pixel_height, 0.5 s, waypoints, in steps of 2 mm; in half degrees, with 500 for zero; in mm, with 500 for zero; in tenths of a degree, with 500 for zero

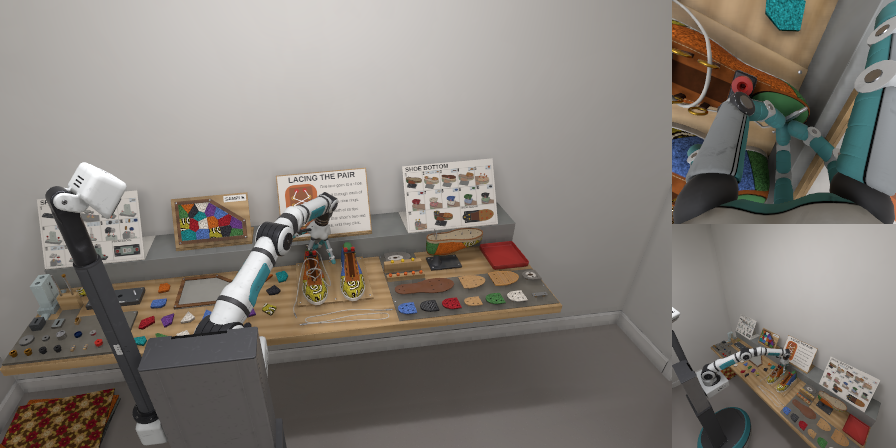R -153 1084 1558, -30 95 11, 38 2 92, 3, tips 0 -11 132, 113 -37 129, 8 9 133, -4 4 135, -113 -37 129. Base. Camera 1203, -3 53 85, 100 5 0

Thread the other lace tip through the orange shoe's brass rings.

R311244069499500500497t500503498i489504509m496496497r503497496l510503508 B500500500
